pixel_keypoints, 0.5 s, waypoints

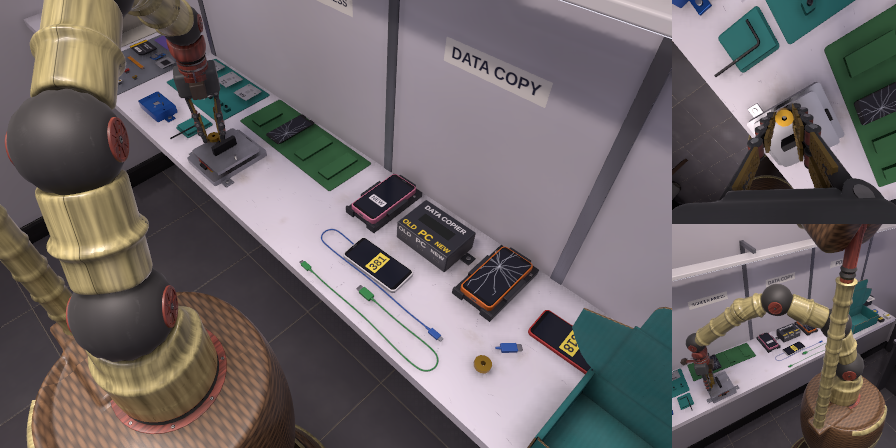R -303 -223 1229, 4 66 75, 97 -21 13, 27. Camera 1723, -5 -65 -75

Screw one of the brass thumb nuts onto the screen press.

R364300500364367497389358502
